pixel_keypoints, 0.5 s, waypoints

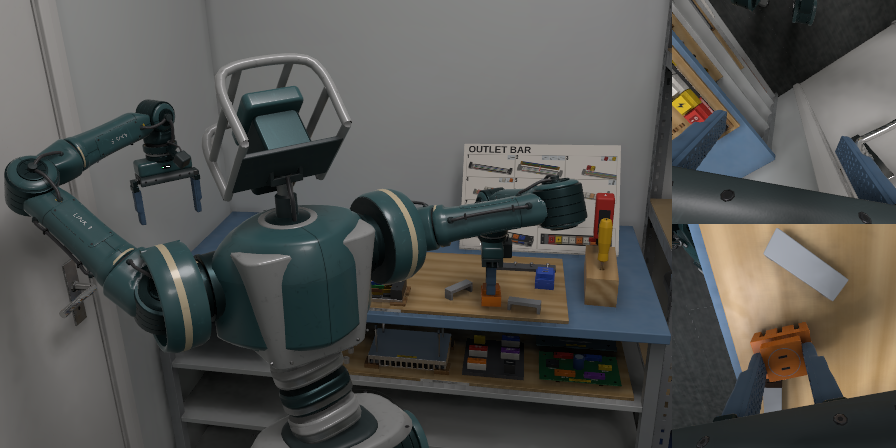R 363 144 1661, 5 92 38, 16 -38 91, 37. L -352 -25 1502, 6 92 38, -87 23 -44, 110. Base. Camera 836, -6 -92 -38

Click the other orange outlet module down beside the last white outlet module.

R615484501614558511615552491 L326400500 B500500500
